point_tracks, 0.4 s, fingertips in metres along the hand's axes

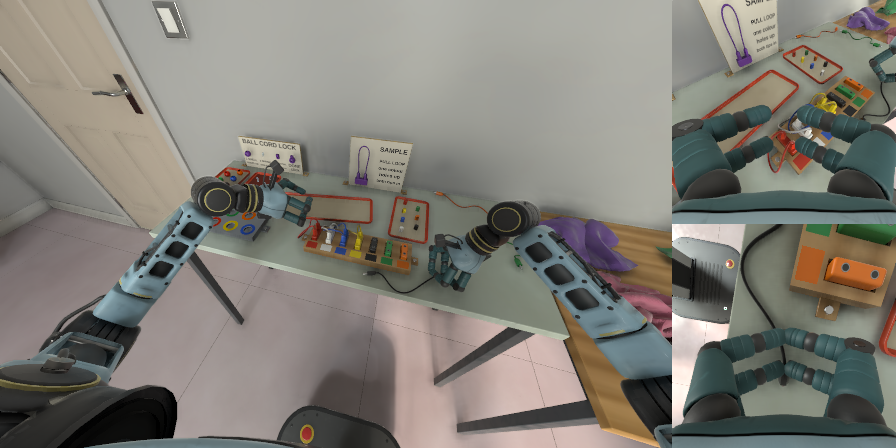R 251 130 570, -38 64 67, 4 -71 70, 0, tips 19 -4 111, 19 6 112, -19 8 109, -19 -7 109. L -70 -56 576, 74 -1 67, 54 60 -59, 21, tips 19 19 109, 19 -19 109, -19 -19 109, -19 19 109. Base. Camera 513, 0 -70 -71
0: (470.4, 247.4, 0.490)
1: (434.5, 277.5, 0.563)
2: (432.4, 270.6, 0.577)
3 thumb: (0.019, -0.004, 0.111)
4 index: (0.019, 0.006, 0.112)
5 middle: (-0.019, 0.008, 0.109)
6 ring: (-0.019, -0.007, 0.109)
10: (262.9, 198.3, 0.495)
11: (311.5, 205.7, 0.563)
12: (303.9, 196.9, 0.588)
13 thumb: (0.019, 0.019, 0.109)
14 index: (0.019, -0.019, 0.109)
15 middle: (-0.019, -0.019, 0.109)
16 ring: (-0.019, 0.019, 0.109)
base: (0.000, 0.000, 0.000)

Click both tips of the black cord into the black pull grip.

0: (474.2, 226.0, 0.431)
1: (430.5, 257.9, 0.512)
2: (429.6, 250.6, 0.526)
3 thumb: (0.019, 0.009, 0.098)
4 index: (0.019, -0.013, 0.091)
5 middle: (-0.019, -0.010, 0.093)
6 ring: (-0.019, 0.011, 0.093)
10: (262.8, 198.4, 0.495)
11: (311.4, 205.8, 0.563)
12: (303.8, 197.0, 0.587)
